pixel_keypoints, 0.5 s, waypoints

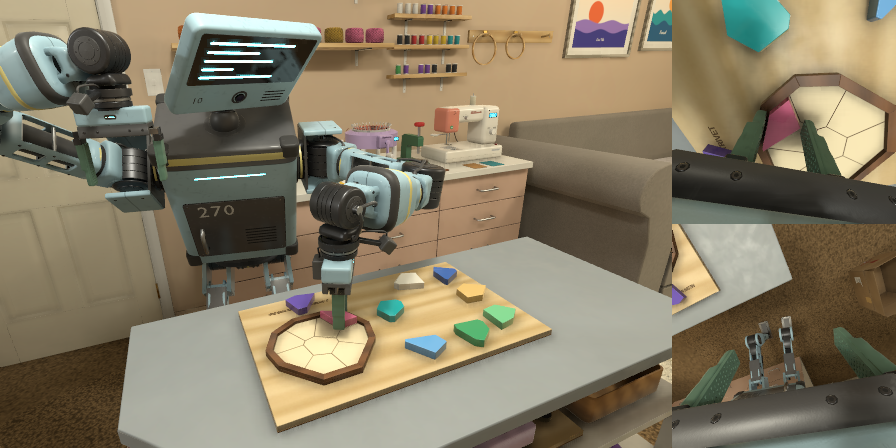R -381 -88 718, 3 94 35, -98 10 -18, 110. L 8 164 711, 2 94 35, -10 35 -93, 41. Camera 1302, -3 -94 -35

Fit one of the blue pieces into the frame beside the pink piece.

R278326500 L546525426535642418553605442
